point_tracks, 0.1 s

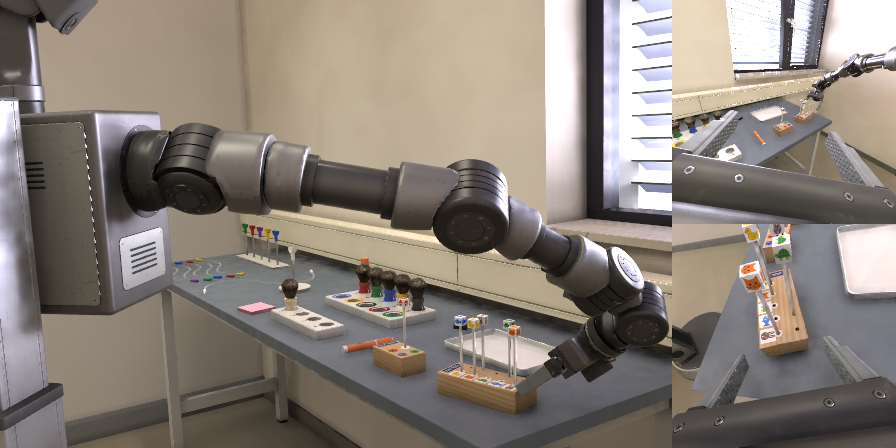R 337 253 1149, -51 59 62, 71 -13 70, 94. L -360 -28 1472, 98 5 -19, -20 31 -93, 110. Camera 478, -5 -99 -13
0: (594.2, 341.6, 1.074)
1: (522.1, 387.2, 1.109)
2: (557.0, 367.7, 1.189)
10: (111.5, 207.4, 1.495)
11: (150.1, 219.2, 1.411)
12: (176.5, 201.3, 1.532)

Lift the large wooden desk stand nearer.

0: (590.7, 343.5, 1.079)
1: (519.0, 389.0, 1.114)
2: (554.0, 369.4, 1.193)
